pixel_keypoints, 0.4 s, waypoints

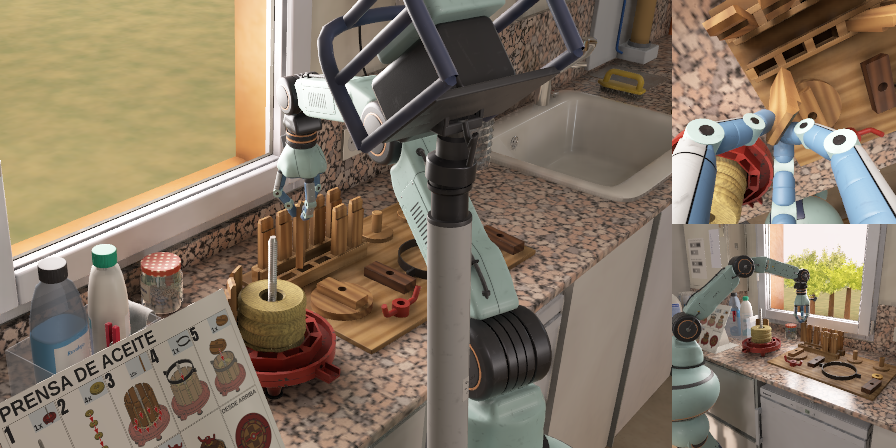R -66 -26 1952, 0 87 50, 99 7 -12, 5, tips 0 -16 146, -1 3 143, -11 6 145. Base. Camera 1060, 4 -89 -45

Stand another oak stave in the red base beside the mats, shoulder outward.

R460402492449486488473483494t499530480i486477482m533480468 B500500500
